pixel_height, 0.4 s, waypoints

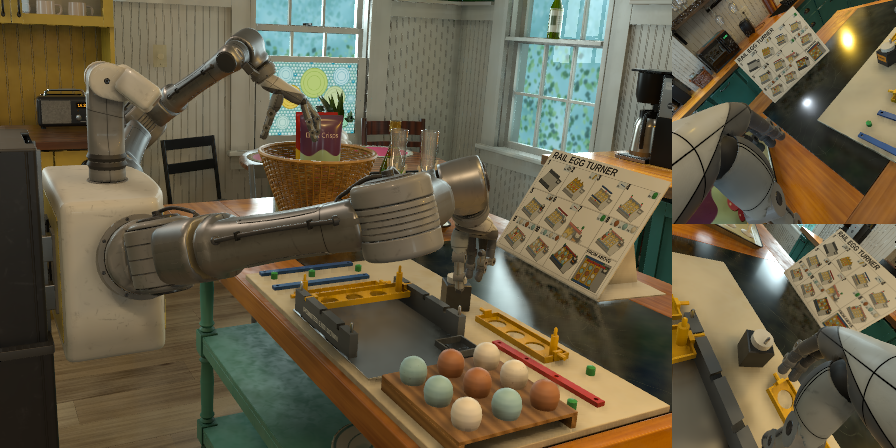R 263 445 1269, -1 100 0, 52 1 85, 68, tips 12 9 134, 26 93 135, 7 93 136, -11 44 71. L -103 265 1752, 0 100 0, -99 0 -12, 104, tips 9 10 133, 25 -112 135, 6 -113 135, -11 -113 131. Base. Camera 561, 1 27 96, 100 -4 0

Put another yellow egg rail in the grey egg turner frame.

R515297093500554499501t500500500i500500500m500500500r500500500 L288134296 B500500500
